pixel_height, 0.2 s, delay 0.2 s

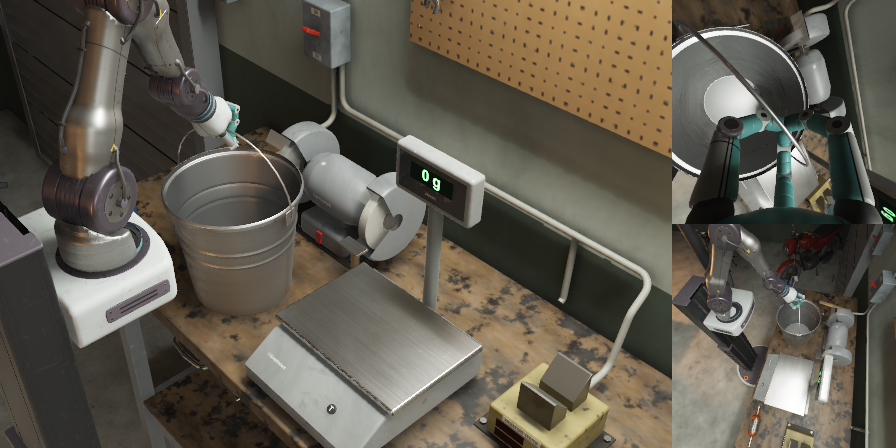R -210 836 1366, 27 77 57, 96 -21 -16, 0, tips 0 -6 112, 6 3 112, -5 3 111. Camera 1209, -1 61 79, 100 1 0

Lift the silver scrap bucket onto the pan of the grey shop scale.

R232118412504505499503t500513488i484491484m516491484
